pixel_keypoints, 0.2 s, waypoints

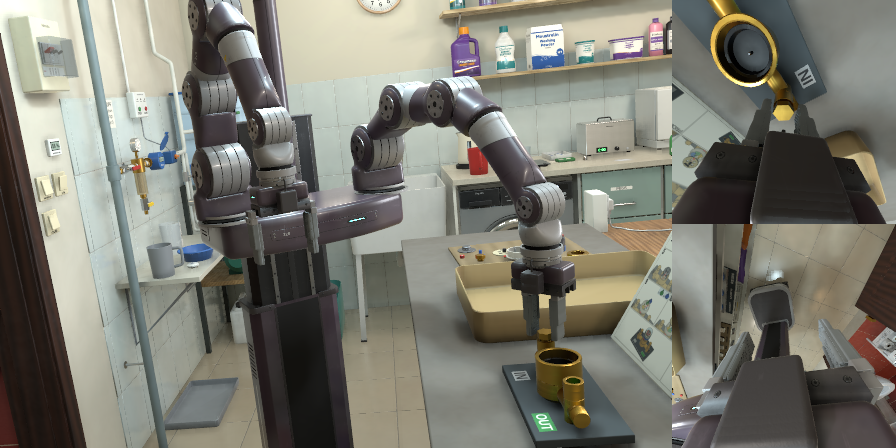R -89 49 1133, 11 97 20, -89 18 -42, 94. L 364 184 1094, 11 97 20, -69 -7 72, 36. Base. Camera 1394, -11 -97 -20

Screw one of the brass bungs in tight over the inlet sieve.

R441442500478530500420549500 L703557500690655490723656510 B500500500
